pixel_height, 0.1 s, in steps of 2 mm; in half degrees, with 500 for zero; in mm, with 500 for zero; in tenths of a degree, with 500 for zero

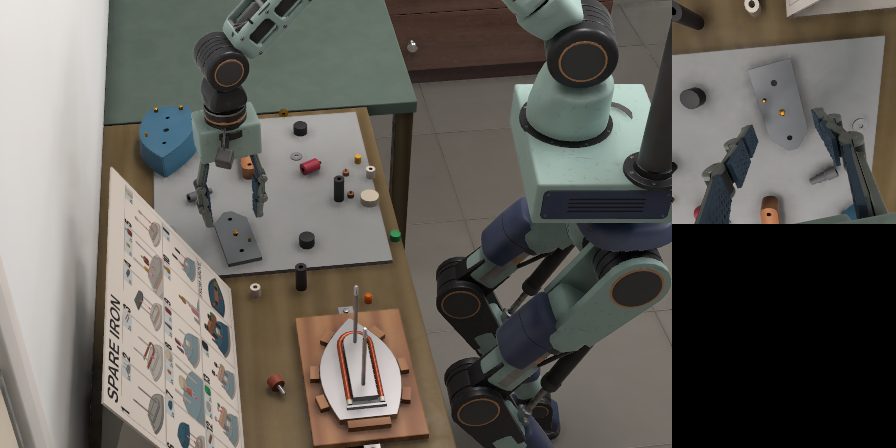R -161 1142 1320, 0 100 0, -95 0 -31, 70. Base. Camera 1988, 0 66 75, 100 -1 0

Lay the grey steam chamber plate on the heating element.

R232209422500500500500 B500500500
